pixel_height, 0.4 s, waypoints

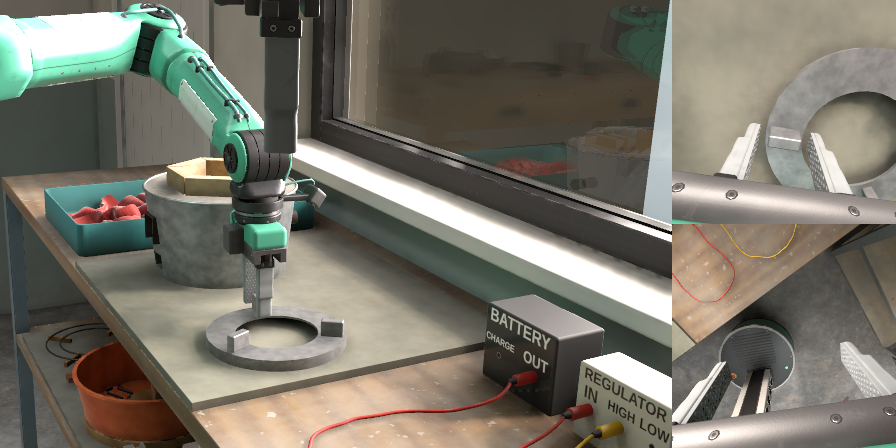R -36 108 638, 0 100 0, 7 0 -100, 110. L -97 464 1207, 0 100 0, 39 0 -92, 48. Base. Camera 507, 1 28 96, 100 -3 0

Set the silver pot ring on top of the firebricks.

R278117399500500500500 L256300043500500500452 B500500500
